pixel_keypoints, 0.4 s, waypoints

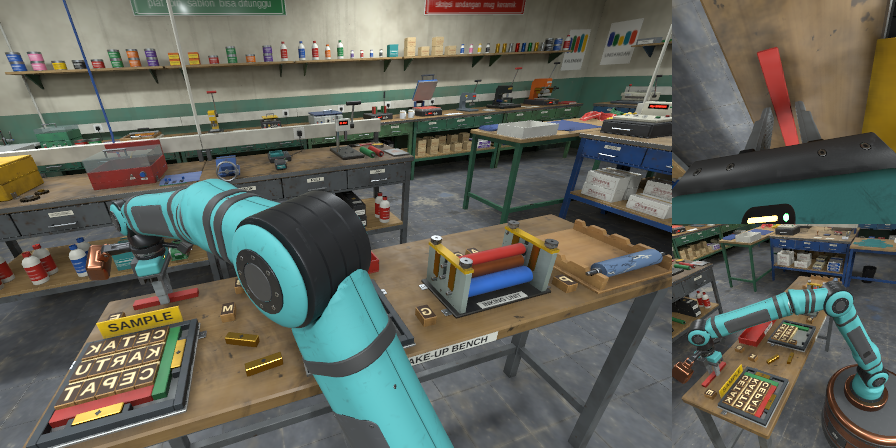R -438 181 778, 5 90 42, 30 39 -87, 32. Camera 498, -5 -90 -43

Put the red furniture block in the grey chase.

R315540497331595486328606508
